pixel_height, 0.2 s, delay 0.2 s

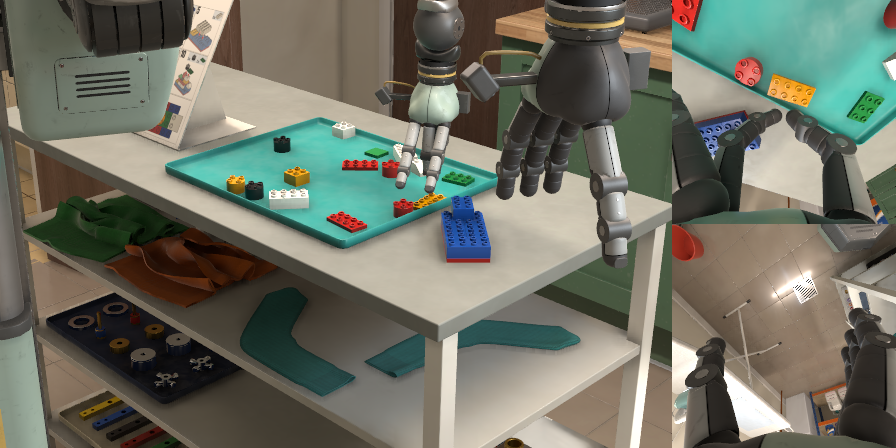R 189 358 838, 0 100 0, -29 0 96, 126, tips 0 -75 145, 23 74 147, 0 74 147, -23 74 147. L 149 631 1650, -1 100 0, 35 0 94, 3, tips 0 11 145, 23 -102 130, 0 -10 147, -23 -101 131. Base. Camera 702, 0 40 92, 100 1 0

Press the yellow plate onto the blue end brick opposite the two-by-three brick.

R568209345500500500500 L428173058500529500501t500499500i500498498m500500500r500497497 B500500500
